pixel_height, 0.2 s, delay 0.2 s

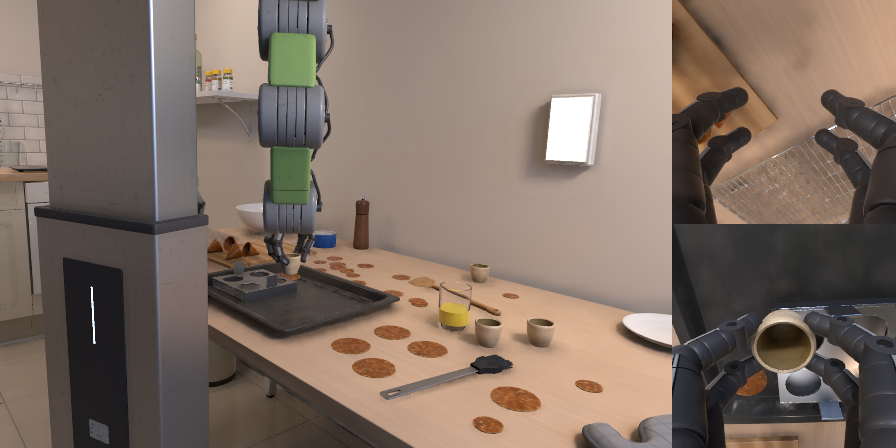R -101 285 1190, 1 100 0, -77 1 -64, 31, tips 19 -24 146, 18 23 146, -18 23 146, -18 -23 146. L -447 253 1488, 0 100 0, -99 0 -12, 56, tips 18 36 146, 18 -36 147, -18 -36 147, -18 36 147. Base. Camera 372, 1 17 99, 100 -3 0

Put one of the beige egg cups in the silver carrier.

R275255088500497501485t500504499i500494498m500495499r500506498 L182219119500500500501t500500500i500500500m500500500r500500500 B500500500
